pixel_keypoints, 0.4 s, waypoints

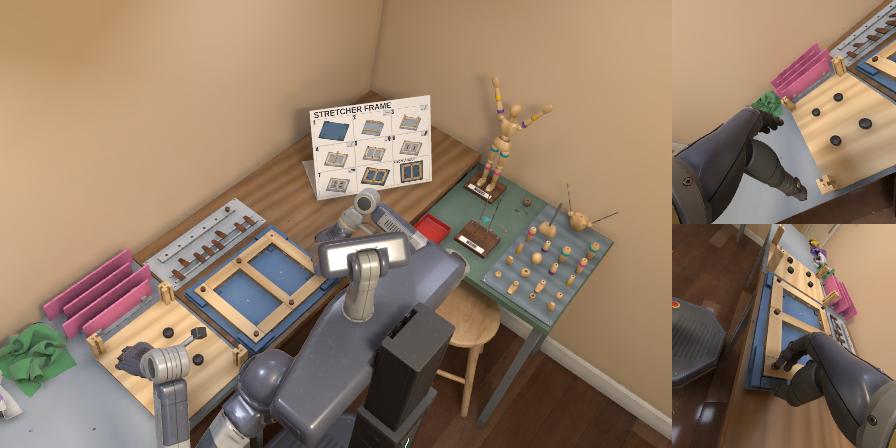R -21 118 1909, -9 65 75, -87 32 -38, 23, tips 15 28 124, 24 66 125, 6 66 125, -10 41 66, -21 40 59. L -423 341 1468, -8 65 76, 76 53 -37, 96, tips 15 12 123, 21 -106 124, 4 -106 125, -13 -107 122, -28 -104 102. Base. Camera 1571, 9 -65 -76

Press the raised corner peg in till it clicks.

R494524507499558507484566505t500500500i500501500m500500500r500500500l500500500 L308681500 B500500500
